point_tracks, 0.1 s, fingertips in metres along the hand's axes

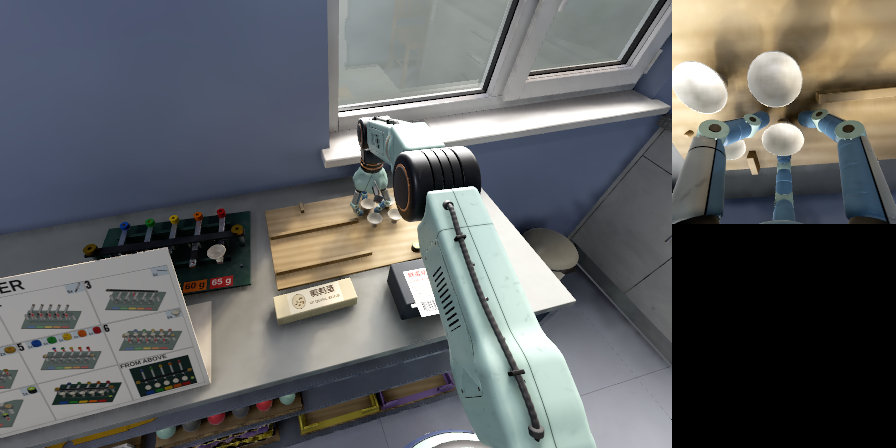R 94 -51 957, 0 67 74, -93 -27 25, 40, tips 0 -28 146, 24 13 147, -25 14 146. Base. Head -15 48. Camera 704, 0 -67 -74
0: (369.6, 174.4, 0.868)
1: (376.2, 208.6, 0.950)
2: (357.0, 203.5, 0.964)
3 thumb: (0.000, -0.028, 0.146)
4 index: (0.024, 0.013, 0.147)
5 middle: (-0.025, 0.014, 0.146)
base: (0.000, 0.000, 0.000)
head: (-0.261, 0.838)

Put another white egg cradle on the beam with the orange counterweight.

0: (369.6, 174.8, 0.869)
1: (372.9, 207.9, 0.953)
2: (360.2, 204.6, 0.962)
3 thumb: (0.000, -0.017, 0.146)
4 index: (0.013, 0.007, 0.147)
5 middle: (-0.015, 0.008, 0.146)
